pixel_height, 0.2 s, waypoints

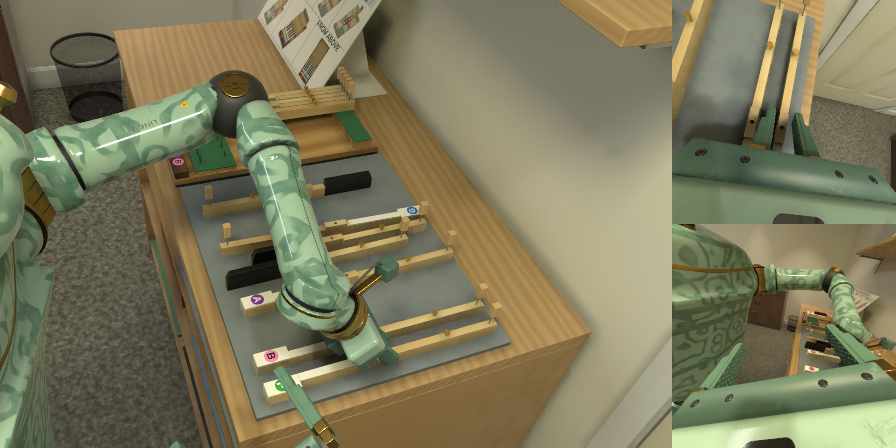R -41 573 318, -52 7 85, 78 -38 50, 110. L 149 766 550, 56 80 22, 37 0 -93, 24. Base. Camera 814, 7 69 72, 99 -10 0

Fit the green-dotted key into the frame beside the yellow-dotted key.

R233417241 L384345049500500500500 B500500500
